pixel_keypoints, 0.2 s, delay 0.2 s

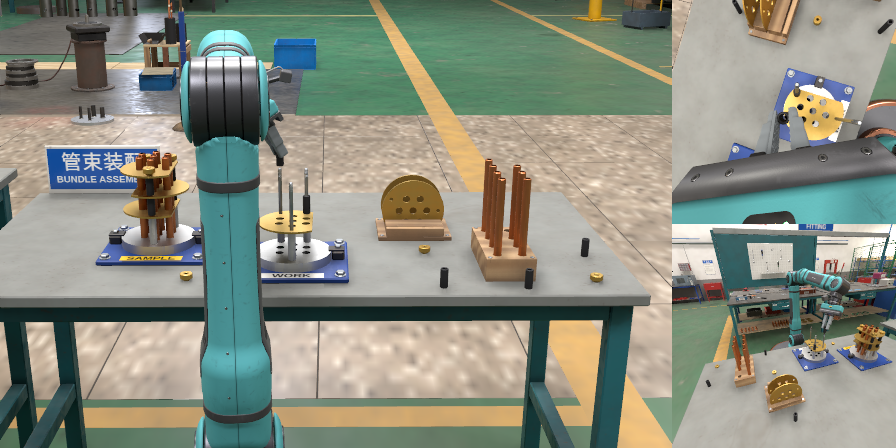R -119 -155 1847, 41 76 51, 51 27 -82, 14. Base. Camera 680, 0 -95 -32

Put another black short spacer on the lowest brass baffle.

R417346507441415504445418510 B500500500
